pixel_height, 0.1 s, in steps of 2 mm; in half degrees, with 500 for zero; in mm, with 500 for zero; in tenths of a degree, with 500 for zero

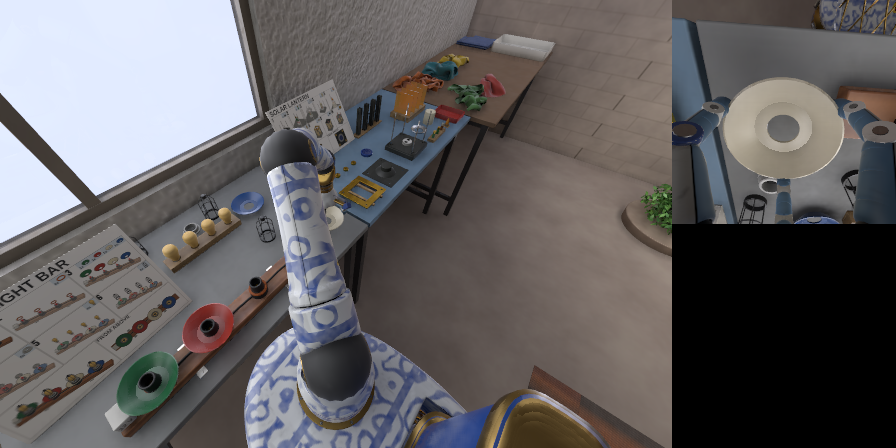R -37 720 650, 1 100 2, -90 1 -43, 121, tips 0 -71 147, 57 32 147, -59 34 146. Base. Camera 1601, 0 76 65, 100 0 0

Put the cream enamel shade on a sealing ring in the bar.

R317218457499500501485t500506501i492496501m509496501
